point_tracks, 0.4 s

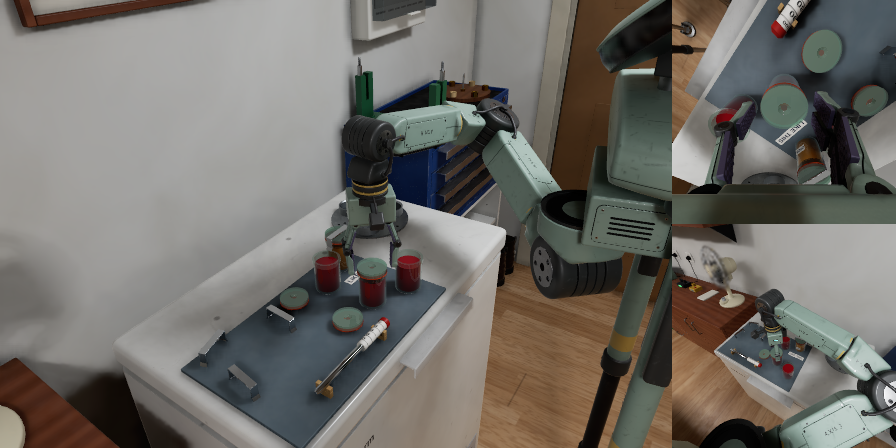R 69 69 981, 6 87 50, -99 9 -4, 70. Base. Camera 659, -6 -87 -50
0: (369.5, 203.8, 0.921)
1: (394.2, 257.0, 0.983)
2: (347.7, 261.5, 0.979)
base: (0.000, 0.000, 0.000)

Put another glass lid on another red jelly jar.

0: (354.8, 200.3, 0.881)
1: (381.5, 256.1, 0.943)
2: (332.9, 260.7, 0.939)
